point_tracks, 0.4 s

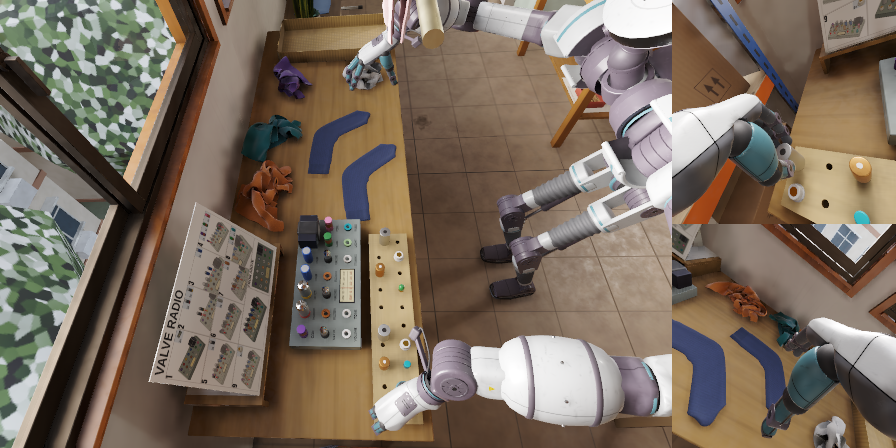R 125 -479 1221, 7 51 86, -100 7 4, 119, tips 21 -14 152, 30 130 154, 6 130 155. L 133 437 854, 7 51 86, 80 -53 26, 25, tips 22 -34 153, 34 -80 154, 9 -79 154. Base. Camera 1867, -7 -51 -86
0: (372.5, 49.0, 1.118)
1: (392.5, 79.8, 1.218)
2: (351.4, 83.5, 1.224)
3: (0.021, -0.014, 0.152)
4: (0.030, 0.130, 0.154)
5: (0.006, 0.130, 0.155)
10: (395.0, 403.2, 0.751)
11: (398.3, 401.1, 0.860)
12: (383.8, 413.7, 0.848)
13: (0.022, -0.034, 0.153)
14: (0.034, -0.080, 0.154)
15: (0.009, -0.079, 0.154)
base: (0.000, 0.000, 0.000)

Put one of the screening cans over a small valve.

0: (372.5, 49.0, 1.118)
1: (392.6, 79.7, 1.218)
2: (351.5, 83.4, 1.224)
10: (374.8, 374.3, 0.717)
11: (378.4, 378.0, 0.824)
12: (368.2, 386.6, 0.816)
13: (0.022, -0.045, 0.151)
14: (0.033, -0.074, 0.153)
15: (0.009, -0.074, 0.152)
